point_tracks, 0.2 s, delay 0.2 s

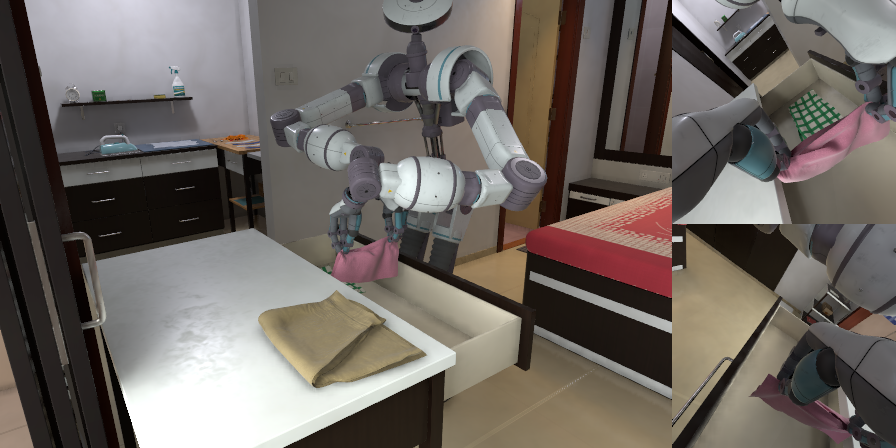R 174 36 1429, 0 96 29, 52 25 -82, 0, tips 18 53 151, 27 67 153, 6 67 152. L 27 68 1344, -1 96 28, 52 24 -82, 0, tips 20 -55 151, 27 -67 153, 6 -67 153. Base. Camera 1394, -3 -95 -30
0: (393.4, 196.6, 1.393)
1: (389.9, 233.9, 1.437)
2: (394.0, 235.7, 1.420)
3: (0.018, 0.053, 0.151)
4: (0.027, 0.067, 0.153)
5: (0.006, 0.067, 0.152)
10: (345.2, 206.2, 1.311)
11: (346.2, 247.7, 1.336)
12: (342.5, 245.7, 1.352)
13: (0.020, -0.055, 0.151)
14: (0.027, -0.067, 0.153)
15: (0.006, -0.067, 0.153)
base: (0.000, 0.000, 0.000)

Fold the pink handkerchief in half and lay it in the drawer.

0: (403.9, 212.3, 1.367)
1: (400.0, 249.9, 1.410)
2: (404.2, 251.9, 1.393)
3: (0.026, 0.080, 0.138)
4: (0.029, 0.048, 0.145)
5: (0.007, 0.061, 0.149)
10: (355.1, 223.3, 1.285)
11: (356.1, 265.3, 1.309)
12: (352.2, 263.1, 1.326)
13: (0.026, -0.080, 0.138)
14: (0.029, -0.048, 0.144)
15: (0.007, -0.059, 0.149)
